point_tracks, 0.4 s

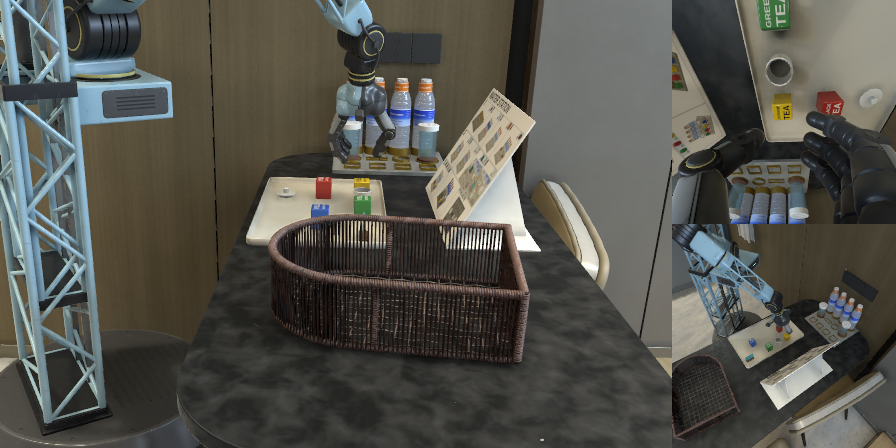R 60 -178 1711, 2 81 59, -99 -7 12, 52, tips 0 -38 176, 30 37 178, 0 37 178, -30 36 178. Base. Camera 523, 2 -94 -33
0: (360.6, 102.4, 1.639)
1: (375.4, 148.9, 1.706)
2: (345.2, 147.3, 1.715)
3: (0.000, -0.038, 0.176)
4: (0.030, 0.037, 0.178)
5: (0.000, 0.037, 0.178)
6: (-0.030, 0.036, 0.178)
base: (0.000, 0.000, 0.000)

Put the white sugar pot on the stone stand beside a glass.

0: (361.9, 128.1, 1.588)
1: (377.5, 173.8, 1.658)
2: (346.7, 171.9, 1.668)
